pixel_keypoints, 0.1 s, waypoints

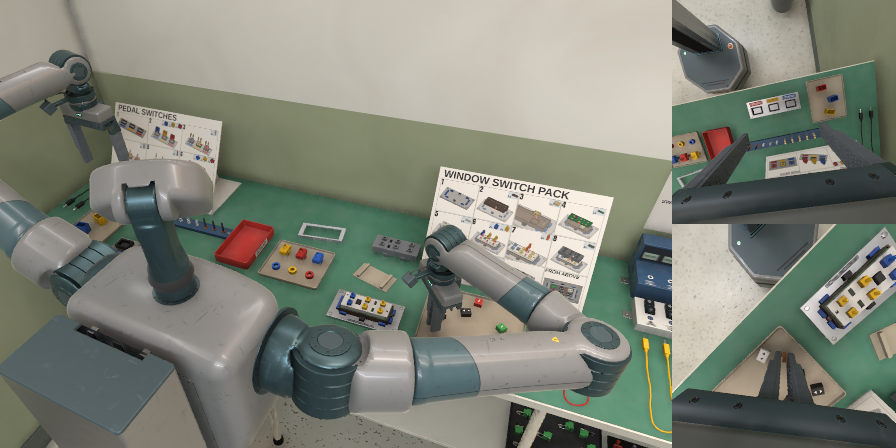R 238 242 1192, 3 77 64, -29 -61 74, 11. L -607 -162 1295, 3 77 64, -91 -25 34, 128. Base. Camera 992, -3 -77 -64

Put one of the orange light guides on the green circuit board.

R601597500598651503594641496 L256347500251399500293416500 B500500500
